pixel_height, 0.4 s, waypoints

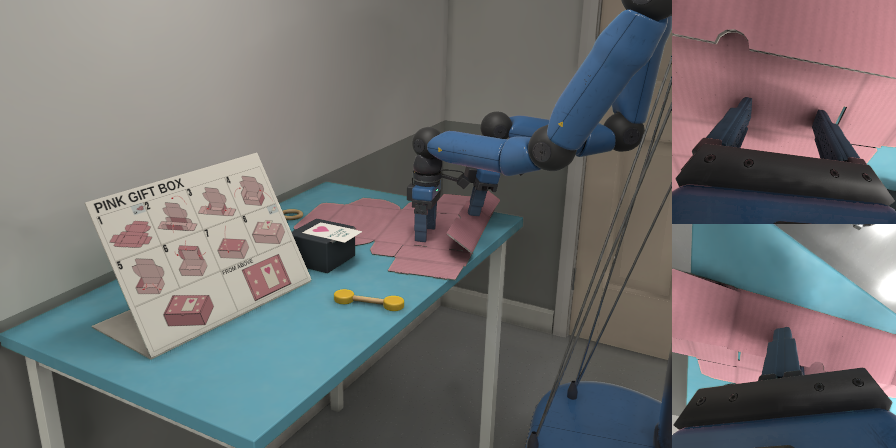R 339 655 1815, -18 98 7, 11 9 -99, 0. L 208 683 1752, -1 100 0, -35 0 -94, 80. Base. Camera 697, -1 35 94, 100 2 0

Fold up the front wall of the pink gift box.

R488205061494524498501 L425235001500501499501 B500500500
